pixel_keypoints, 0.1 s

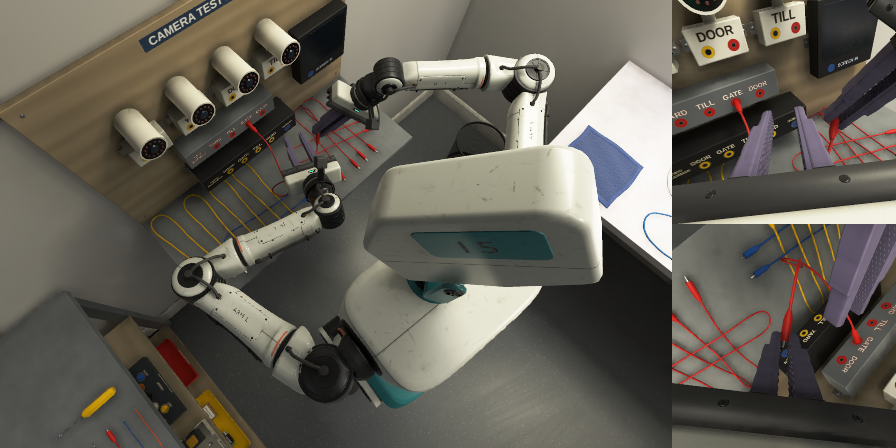R -45 -253 988, -61 26 75, -79 -22 -57, 10. L -105 -213 939, -35 -72 60, 93 -32 16, 28. Base. Camera 1038, 4 -34 -94

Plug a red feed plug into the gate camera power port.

R511326500486361497480357503 L477420491481372494463375498
